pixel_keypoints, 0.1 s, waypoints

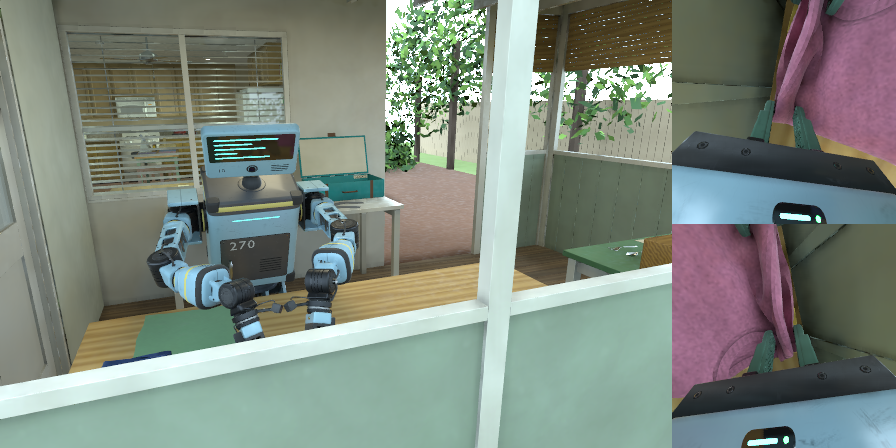R -181 371 1129, 38 92 -12, 26 -23 -94, 27. L -56 357 1161, -7 96 -26, -26 23 94, 27. Base. Camera 1547, -2 -96 -26

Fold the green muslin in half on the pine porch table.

R412648496428714497430716491 L482632496476700497481702491 B500499500
